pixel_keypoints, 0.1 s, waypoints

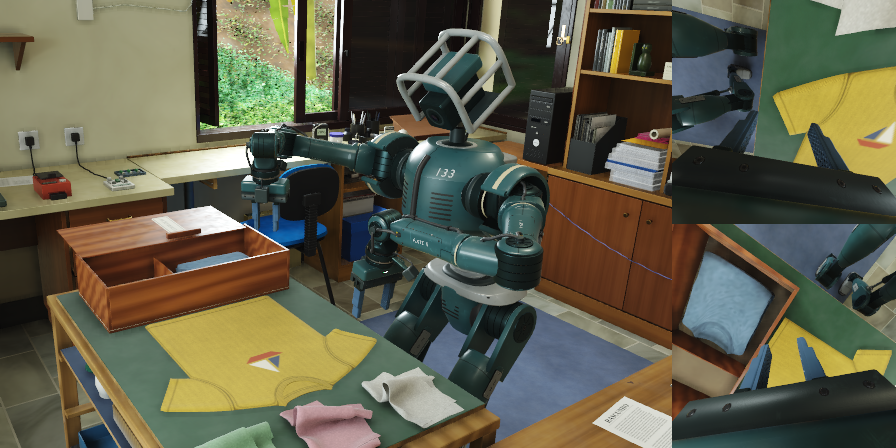R -174 3 1682, -2 91 41, 99 8 -14, 37. L 79 187 1505, -13 88 45, -82 16 -55, 70. Base. Camera 764, 3 -95 -32

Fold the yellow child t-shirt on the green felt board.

R430447495418513494441512501 L542558502519633503547621500 B500500500
